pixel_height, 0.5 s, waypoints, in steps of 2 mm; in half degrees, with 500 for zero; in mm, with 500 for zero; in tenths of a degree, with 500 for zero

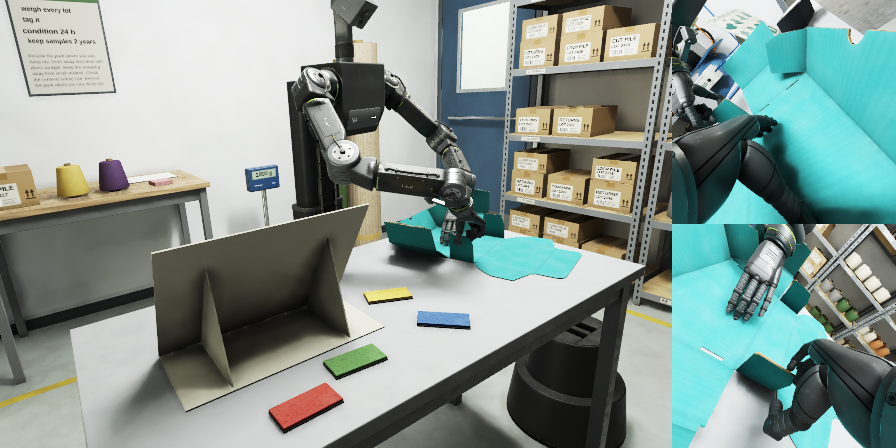R 341 423 1139, -6 100 -7, 76 9 64, 27, tips 13 12 90, 13 67 91, 5 36 61, -8 34 56, -18 33 50. L 351 477 1347, -1 100 -2, 49 2 87, 81, tips 14 27 95, 20 -109 93, 3 -112 99, -13 -111 92, -33 -104 71. Base. Camera 1281, -2 29 96, 100 5 0

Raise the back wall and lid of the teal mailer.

R466246423499500501501t500500500i500500500m500499502r500500500l500500500 L449240397501501500500t497495503i500500500m500509505r500501500l501500501 B500500500
